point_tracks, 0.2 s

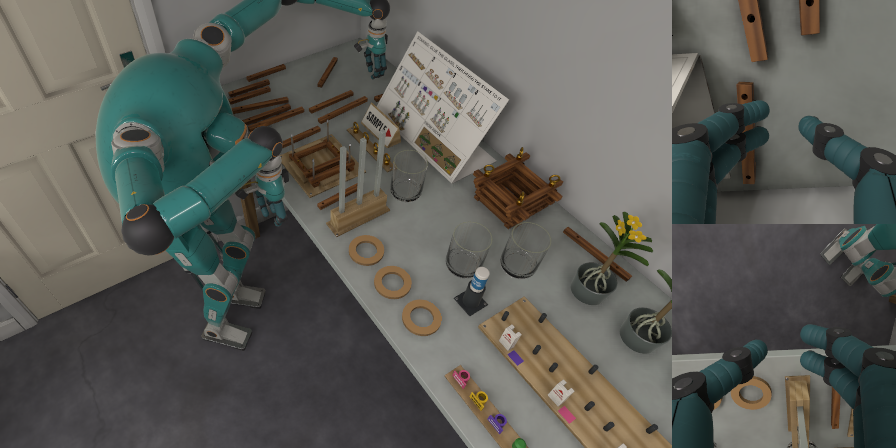R -153 -21 1268, -2 64 77, -53 -66 53, 25, tips 0 -22 146, 12 21 147, -12 20 146. L 133 -543 1837, -2 63 78, -45 -70 55, 23, tips 0 20 146, 12 -19 147, -12 -19 147. Base. Camera 1178, 1 -63 -78
0: (268.7, 180.2, 1.175)
1: (277.1, 220.5, 1.256)
2: (268.4, 208.4, 1.280)
3: (0.000, -0.022, 0.146)
4: (0.012, 0.021, 0.147)
5: (-0.012, 0.020, 0.146)
10: (375.0, 39.9, 1.743)
11: (369.5, 67.1, 1.849)
12: (375.3, 73.6, 1.825)
13: (0.000, 0.020, 0.146)
14: (0.012, -0.019, 0.147)
15: (-0.012, -0.019, 0.147)
base: (0.000, 0.000, 0.000)

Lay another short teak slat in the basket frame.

0: (268.6, 180.2, 1.175)
1: (277.0, 220.5, 1.256)
2: (268.4, 208.5, 1.280)
3: (0.000, -0.021, 0.146)
5: (-0.012, 0.021, 0.146)
10: (374.8, 41.3, 1.747)
11: (369.5, 68.3, 1.852)
12: (375.3, 74.6, 1.829)
13: (0.000, 0.021, 0.145)
